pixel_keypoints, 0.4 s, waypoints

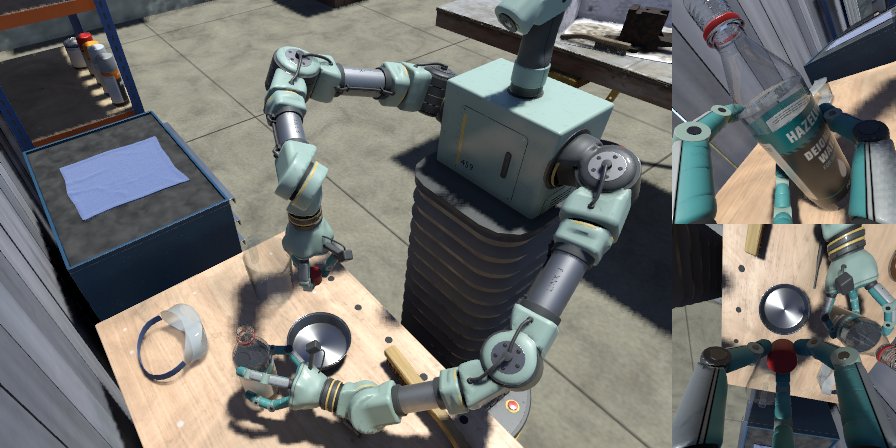R -47 102 921, 4 73 68, -94 26 -22, 28, tips 0 -24 146, 19 9 145, -19 9 145. L -164 297 940, -94 -21 26, 33 -65 68, 92, tips 0 51 149, 47 -32 147, -46 -30 147. Camera 966, -3 -73 -68

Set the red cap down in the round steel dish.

R470513503483574501467581505t500518491i486487492m513488492 L474744501430685499407753503t500500500i500500500m499499500
